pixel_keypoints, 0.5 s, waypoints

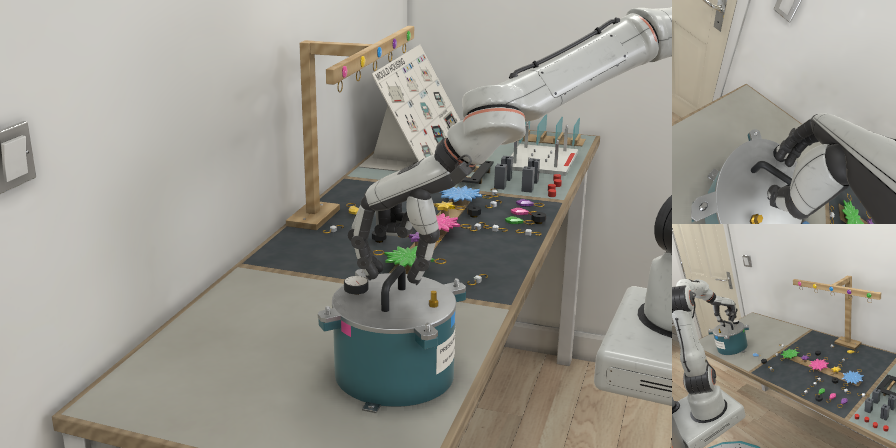R 92 70 1420, -1 93 37, -92 -15 35, 44, tips 21 34 177, 34 99 178, 9 99 178, -14 57 93, -30 56 84. Base. Camera 790, -3 -93 -37

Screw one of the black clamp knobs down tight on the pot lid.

R560432492578546492537535493t500500500i500500500m500500500r500500500l501500500 B500500500
